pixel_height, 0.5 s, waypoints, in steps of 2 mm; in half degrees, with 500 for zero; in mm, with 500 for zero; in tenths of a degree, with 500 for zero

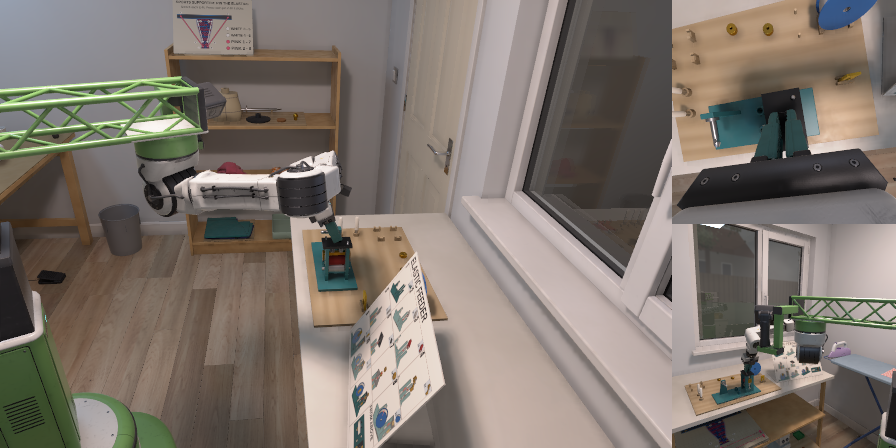R 24 695 1221, 42 91 6, 12 0 -99, 11. Base. Camera 1659, 2 47 88, 100 -3 0

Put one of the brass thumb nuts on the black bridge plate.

R335232487500500500515 B500500500
